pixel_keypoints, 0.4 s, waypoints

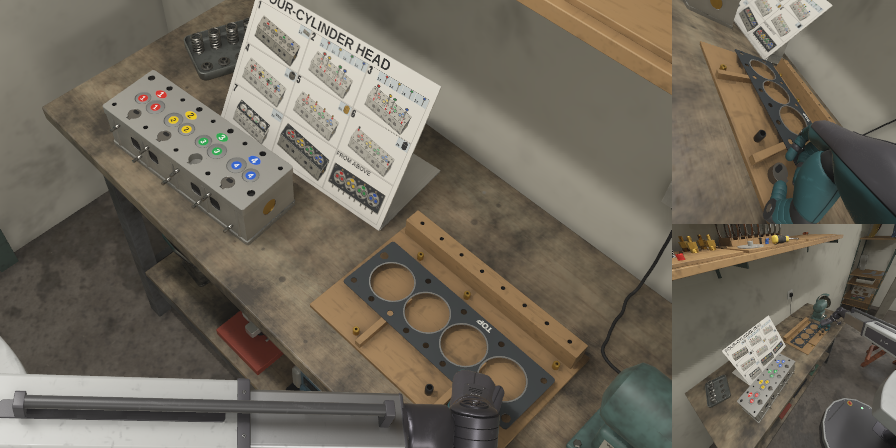R 195 300 1319, 1 58 81, 26 -79 56, 14, tips 17 25 104, 17 71 106, 6 36 87, -9 32 78, -19 32 70. Base. Camera 1274, 0 -58 -81

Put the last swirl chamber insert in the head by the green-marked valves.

R629736507618796507622772505t500500500i500500500m500500500r501500500l501501500 B500500500
